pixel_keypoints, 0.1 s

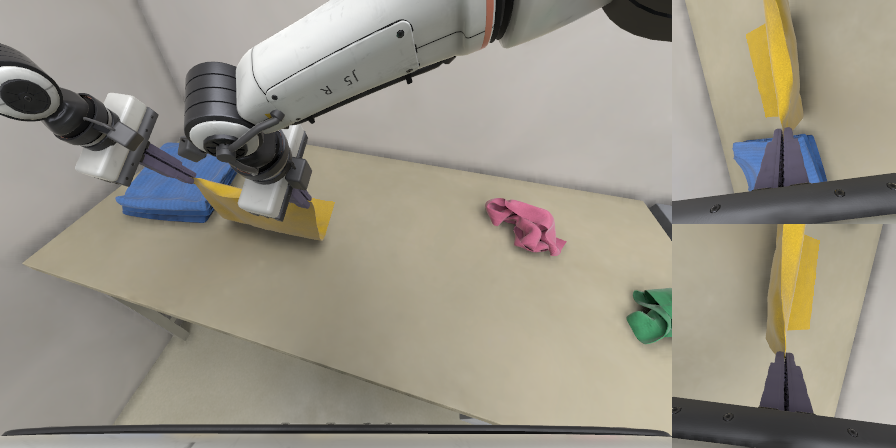R -62 -45 468, 14 20 97, 25 -95 16, 2. L -313 -101 516, 14 20 97, -24 96 -16, 3. Base. Head 0 50. Camera 1368, 0 -64 -77

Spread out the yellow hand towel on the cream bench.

R442451521463491513465480513 L298406517348452511351443511 B500500500
